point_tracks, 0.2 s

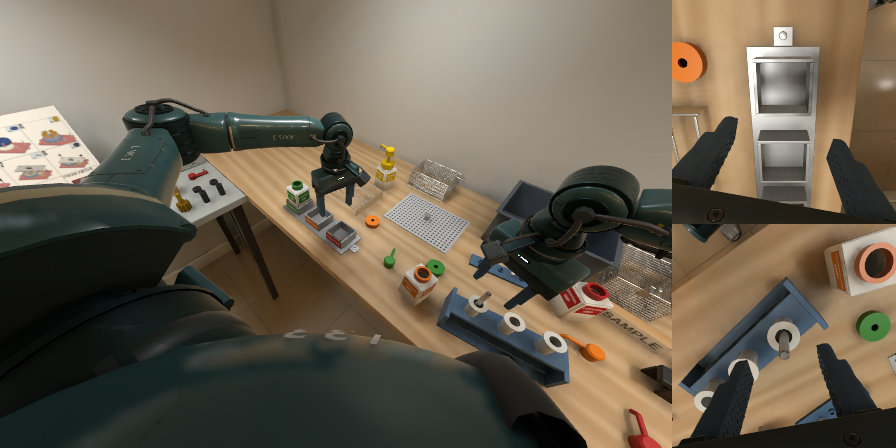R 290 114 406, 0 68 73, -45 -65 61, 54. L -1 -50 620, 0 69 73, -85 38 -36, 76. Base. Camera 540, 0 -69 -73
0: (538.9, 245.6, 0.318)
1: (514.2, 304.0, 0.383)
2: (477.8, 270.1, 0.429)
10: (334.5, 167.4, 0.532)
11: (319.5, 211.3, 0.603)
12: (349.0, 199.1, 0.637)
base: (0.000, 0.000, 0.000)

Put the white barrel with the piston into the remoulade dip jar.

0: (537.5, 246.9, 0.321)
1: (511.8, 305.6, 0.384)
2: (478.4, 270.3, 0.432)
